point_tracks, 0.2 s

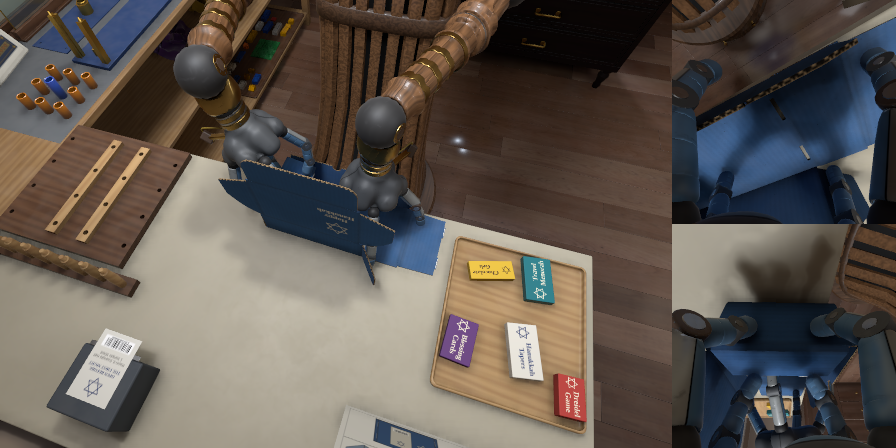R -114 -91 820, 37 55 75, 84 -54 -2, 89, tips 0 -54 179, 54 0 179, 0 55 179, -54 0 179. L 75 -11 846, 1 54 84, 100 2 -3, 195, tips 0 114 177, 100 0 181, 3 -112 177, -99 1 182. Base. Camera 1555, -2 -48 -88
0: (253.6, 142.2, 0.731)
1: (262.1, 194.9, 0.822)
2: (304.0, 167.6, 0.819)
3: (0.000, -0.054, 0.179)
4: (0.054, 0.000, 0.179)
5: (0.000, 0.055, 0.179)
6: (-0.054, 0.000, 0.179)
10: (372.2, 184.8, 0.745)
11: (416.4, 219.2, 0.844)
12: (320.6, 217.3, 0.849)
13: (0.000, 0.114, 0.177)
14: (0.100, 0.000, 0.181)
15: (0.003, -0.112, 0.177)
16: (-0.099, 0.001, 0.182)
base: (0.000, 0.000, 0.000)

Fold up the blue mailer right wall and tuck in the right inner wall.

0: (254.9, 143.8, 0.732)
1: (262.6, 196.6, 0.823)
2: (305.8, 168.5, 0.820)
3: (0.000, -0.056, 0.179)
4: (0.056, 0.000, 0.179)
5: (0.000, 0.056, 0.179)
6: (-0.056, 0.000, 0.179)
10: (371.9, 188.9, 0.757)
11: (415.3, 222.4, 0.854)
12: (322.1, 220.5, 0.861)
13: (0.000, 0.103, 0.181)
14: (0.100, 0.000, 0.182)
15: (0.000, -0.100, 0.182)
16: (-0.100, 0.000, 0.182)
